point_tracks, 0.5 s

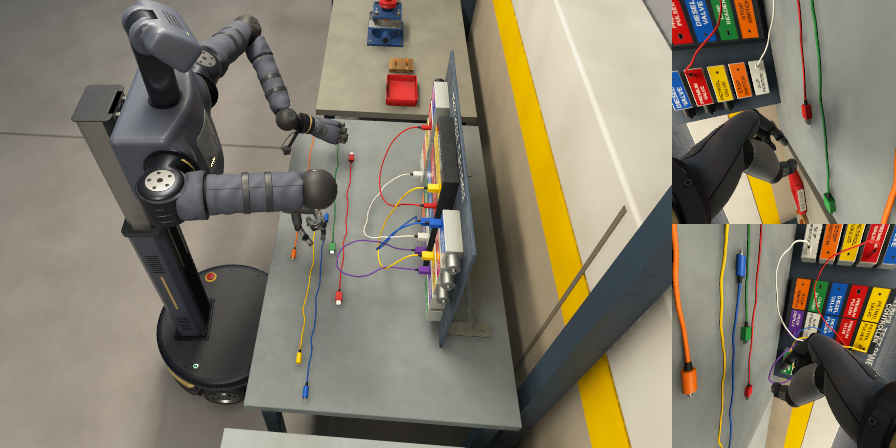R -56 41 1446, 38 93 -1, 89 -36 27, 12, tips 15 28 125, 15 66 125, 6 44 74, -10 41 66, -21 39 59. L 16 -308 1767, 48 -16 86, -81 -45 36, 13, tips 15 -27 125, 15 -66 125, 6 -44 75, -10 -40 67, -21 -39 60. Base. Camera 1260, 0 -62 -78
0: (299.4, 198.5, 1.447)
1: (310.1, 239.6, 1.442)
2: (320.3, 235.5, 1.451)
3: (0.015, 0.028, 0.125)
4: (0.015, 0.066, 0.125)
5: (0.006, 0.044, 0.074)
6: (-0.010, 0.041, 0.066)
7: (-0.021, 0.039, 0.059)
10: (322.3, 135.2, 1.663)
11: (335.6, 132.8, 1.773)
12: (343.3, 136.5, 1.761)
13: (0.015, -0.027, 0.125)
14: (0.015, -0.066, 0.125)
15: (0.006, -0.044, 0.075)
16: (-0.010, -0.040, 0.067)
17: (-0.021, -0.039, 0.060)
base: (0.000, 0.000, 0.000)

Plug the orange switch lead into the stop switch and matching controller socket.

0: (295.1, 199.1, 1.485)
1: (293.4, 240.4, 1.477)
2: (304.3, 239.4, 1.479)
3: (0.015, 0.027, 0.125)
4: (0.015, 0.066, 0.126)
5: (0.006, 0.043, 0.074)
6: (-0.010, 0.040, 0.066)
7: (-0.021, 0.039, 0.060)
10: (312.9, 126.9, 1.698)
11: (316.7, 123.4, 1.814)
12: (325.5, 124.8, 1.809)
13: (0.015, -0.027, 0.124)
16: (-0.010, -0.040, 0.066)
17: (-0.021, -0.039, 0.059)
base: (0.000, 0.000, 0.001)
